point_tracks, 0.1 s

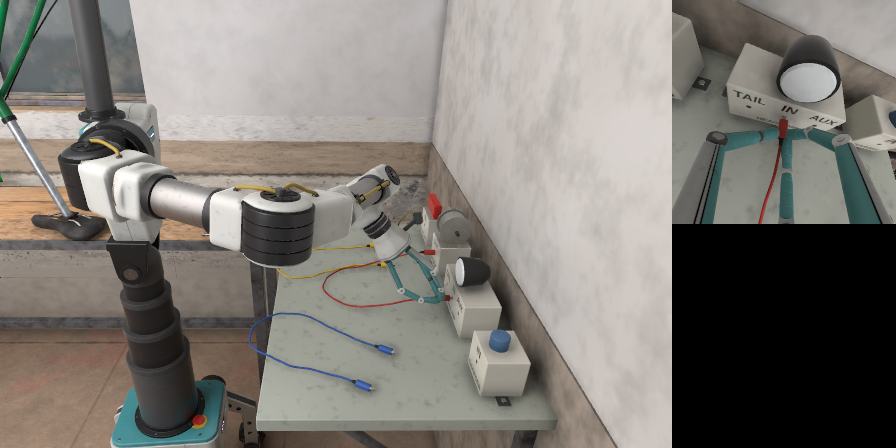R 229 165 1077, 64 74 21, -24 45 -86, 6, tips 0 -14 199, 7 4 199, -2 6 197. Base. Camera 696, 1 -88 -47
0: (403.7, 257.3, 1.052)
1: (436.5, 292.5, 1.088)
2: (435.8, 299.3, 1.065)
3: (0.000, -0.014, 0.199)
4: (0.007, 0.004, 0.199)
5: (-0.002, 0.006, 0.197)
base: (0.000, 0.000, 0.000)

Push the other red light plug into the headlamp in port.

0: (407.2, 257.7, 1.052)
1: (440.2, 291.5, 1.092)
2: (439.3, 300.7, 1.061)
3: (0.000, 0.007, 0.191)
4: (-0.015, -0.012, 0.187)
5: (0.017, -0.011, 0.185)
